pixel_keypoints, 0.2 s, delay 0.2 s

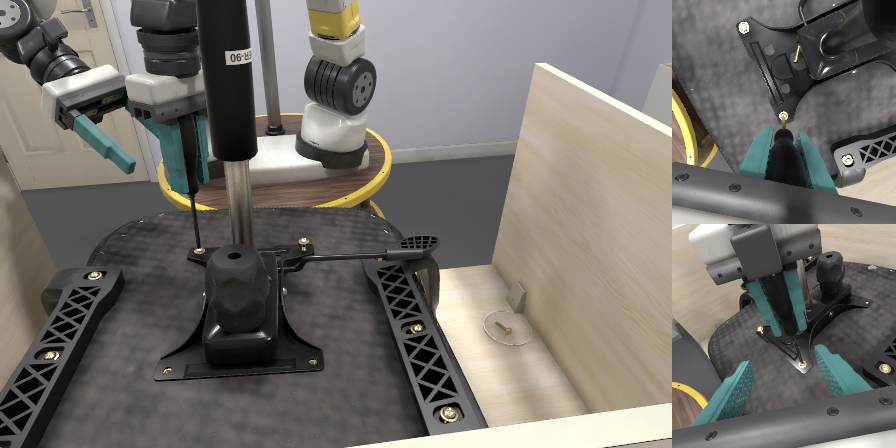R -270 -106 660, 74 67 0, -46 51 -73, 74. L -201 -63 626, -3 86 51, -50 43 -75, 27. Camera 645, -2 -83 -56

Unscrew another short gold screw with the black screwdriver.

R253307500 L341301503351437518357428488
